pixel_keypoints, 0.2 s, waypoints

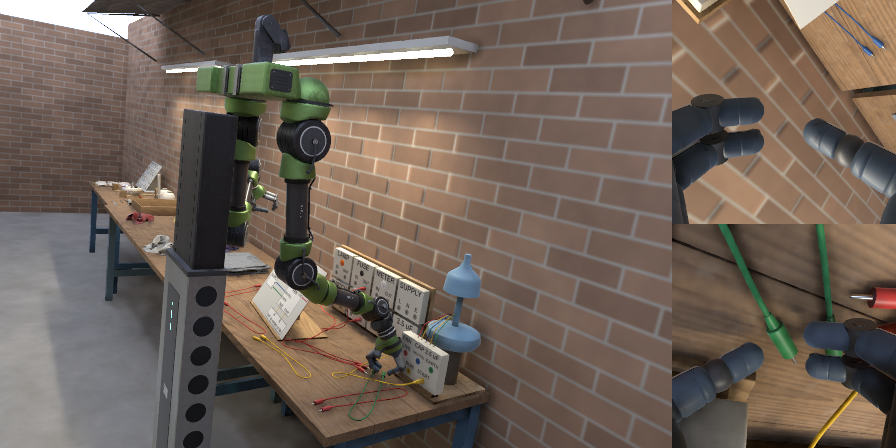R 162 506 1717, -12 92 37, -86 -29 42, 25, tips 0 -21 129, 12 20 130, -12 21 131. L -282 -59 2199, 55 65 52, -83 37 41, 24, tips 0 21 130, 12 -20 131, -12 -20 131. Base. Camera 808, 13 -97 -19

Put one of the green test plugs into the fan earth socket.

R551682501t500499500i500500500m500500501 L418450500430482501440474499t500500500i500500500m500500500
